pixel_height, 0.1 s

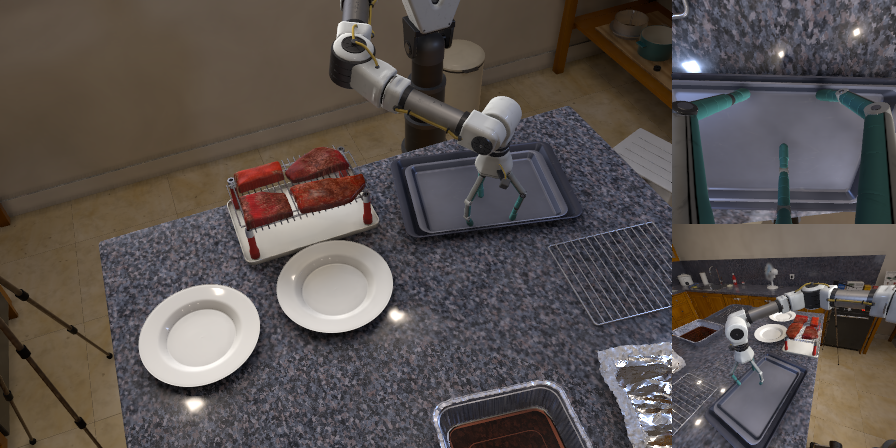R 290 1232 1176, 0 100 1, -92 0 38, 105, tips 0 -60 200, 49 29 200, -52 30 200. Base. Camera 1258, -5 73 68, 100 7 0

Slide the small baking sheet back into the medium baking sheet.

R487214024499499500507t500499500i510500500m500500500 B500500500
